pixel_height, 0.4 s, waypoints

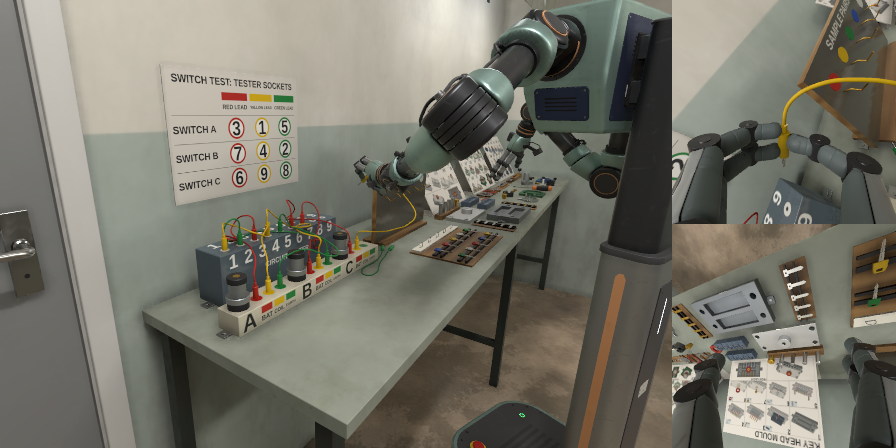R 628 196 1421, -11 89 43, -78 19 -59, 126, tips 0 -75 146, 12 74 147, -12 74 147. L 89 179 1120, -26 19 95, 60 80 1, 5, tips 0 11 129, 12 -10 131, -12 -10 131. Base. Camera 420, 0 28 96, 100 -1 0

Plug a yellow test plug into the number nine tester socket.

R506169223i500500500m500500500 L355172258530461469495t500486491i500513491m500513493 B500500500
